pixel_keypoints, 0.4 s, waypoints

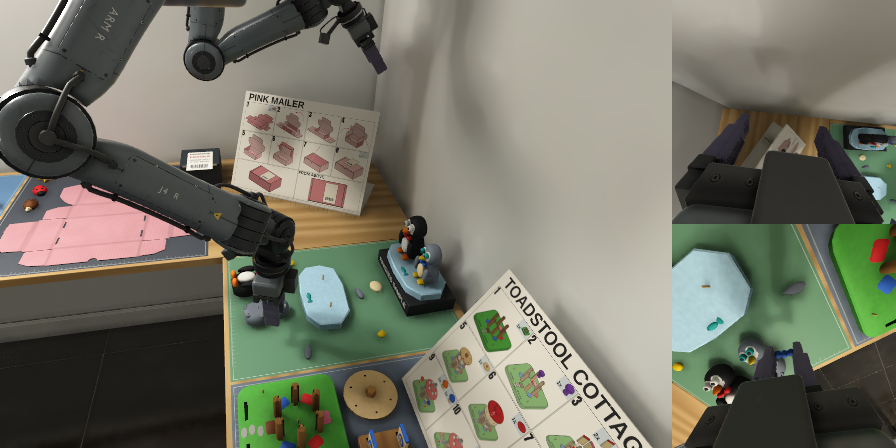R -123 179 878, -4 81 59, -17 57 -80, 26. L 108 -436 1172, 52 64 57, 15 59 -79, 94. Base. Camera 1514, 5 -81 -59

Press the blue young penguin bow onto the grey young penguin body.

R431537544432598528434608553 L517197500 B500500500
